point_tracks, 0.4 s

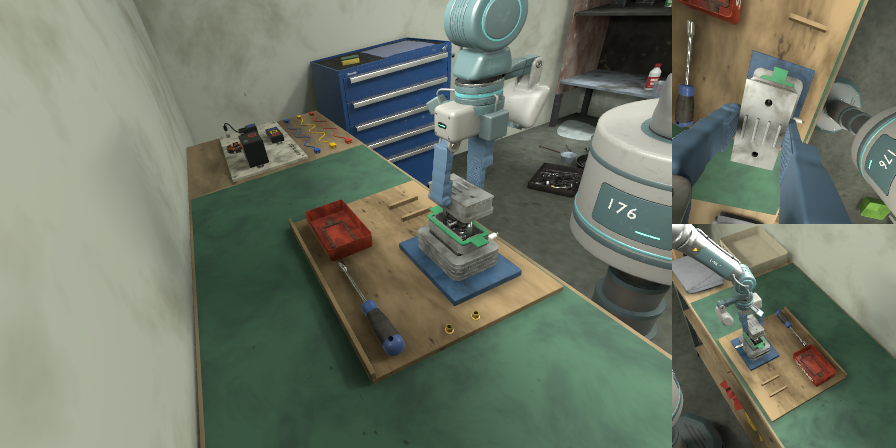R 228 -60 561, 17 81 57, 91 -34 21, 51. Base. Camera 1317, -16 -80 -57
0: (475.7, 116.1, 0.494)
1: (453.1, 193.8, 0.554)
2: (488.4, 180.1, 0.569)
base: (0.000, 0.000, 0.000)

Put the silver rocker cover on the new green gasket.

0: (474.2, 130.4, 0.507)
1: (454.7, 203.4, 0.569)
2: (483.5, 192.0, 0.582)
